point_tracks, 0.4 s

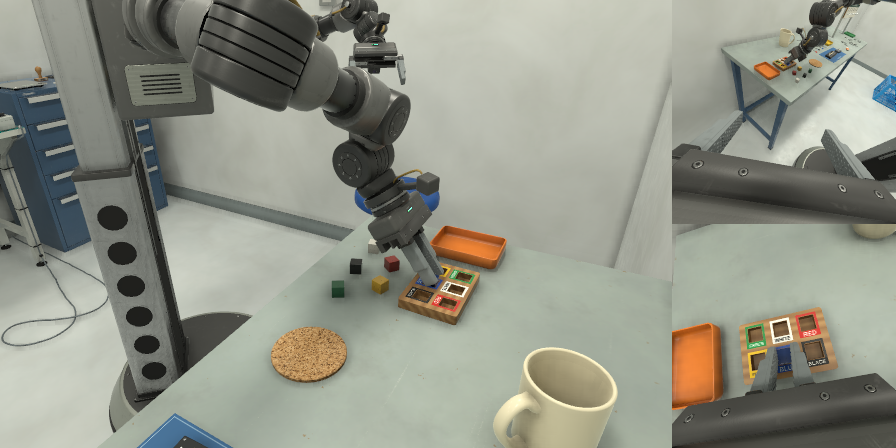R 150 77 696, 52 85 10, -51 40 -76, 19. L 108 -365 1121, 6 83 -55, -100 4 -5, 110. Camera 416, -2 -89 -45
0: (391.9, 206.6, 0.684)
1: (434.8, 266.1, 0.711)
2: (426.3, 278.1, 0.681)
10: (372.8, 48.8, 1.187)
11: (352.2, 78.9, 1.118)
12: (403.4, 77.7, 1.125)

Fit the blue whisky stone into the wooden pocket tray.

0: (392.2, 206.7, 0.685)
1: (436.1, 264.1, 0.718)
2: (423.9, 281.1, 0.676)
10: (372.8, 48.9, 1.187)
11: (352.2, 78.9, 1.118)
12: (403.4, 77.7, 1.125)
